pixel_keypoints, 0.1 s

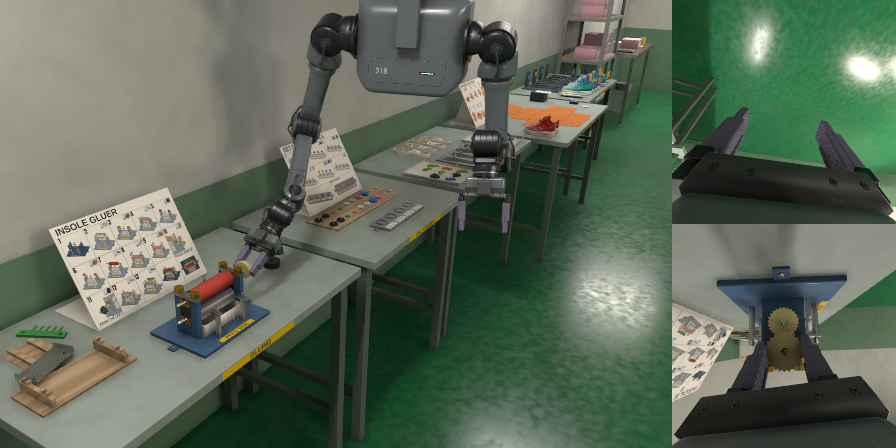R -263 128 1758, -45 75 -48, 88 30 -36, 47. L 368 7 1513, -4 100 3, 95 5 -31, 94. Base. Camera 908, 2 -92 -38

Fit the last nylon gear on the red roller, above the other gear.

R431517499403559499416566499 L647431500 B500500500
